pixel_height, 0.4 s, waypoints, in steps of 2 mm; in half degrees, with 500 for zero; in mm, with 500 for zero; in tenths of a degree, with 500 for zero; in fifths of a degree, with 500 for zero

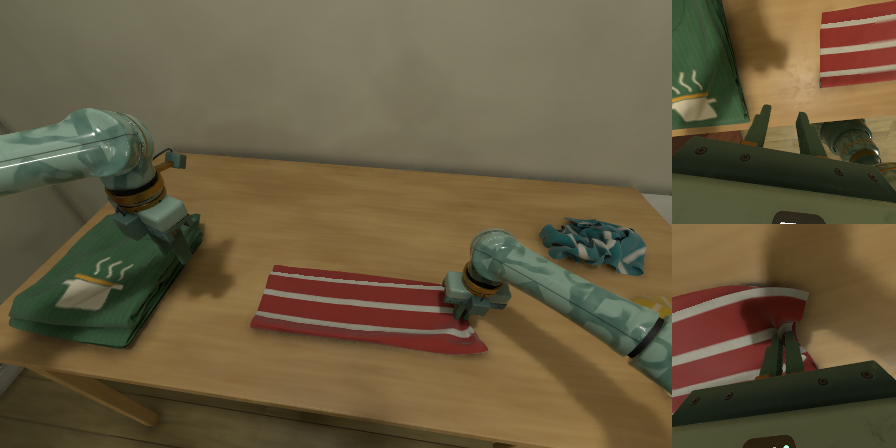R 274 594 315, 2 100 1, 99 -2 -15, 6. L -280 396 328, 0 100 0, 89 0 -46, 36. Base. Head 8 45. Camera 1408, 0 71 71, 100 0 0

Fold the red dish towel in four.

R457314404499500501494 L175250506 B500500500
